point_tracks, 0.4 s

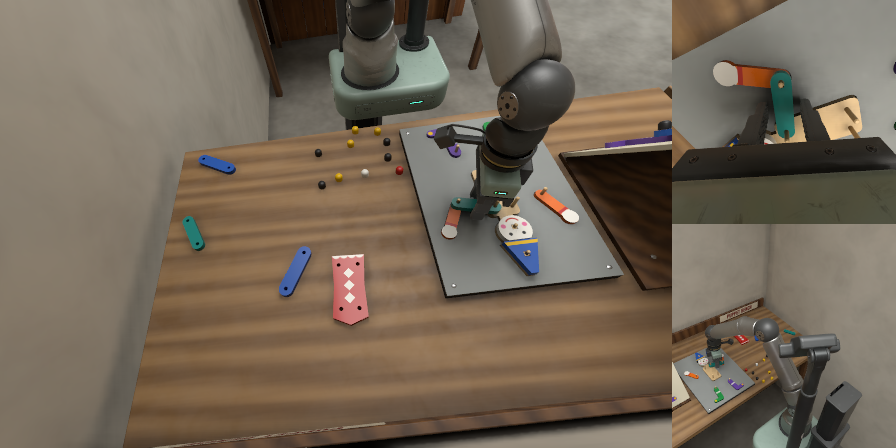R 256 -38 556, 10 51 86, 20 -85 48, 38. Camera 517, -9 -50 -86
0: (501.0, 155.8, 0.453)
1: (476.9, 215.4, 0.542)
2: (476.4, 189.1, 0.570)

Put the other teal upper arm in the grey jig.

0: (497.9, 146.7, 0.436)
1: (473.2, 209.6, 0.525)
2: (473.4, 182.9, 0.553)
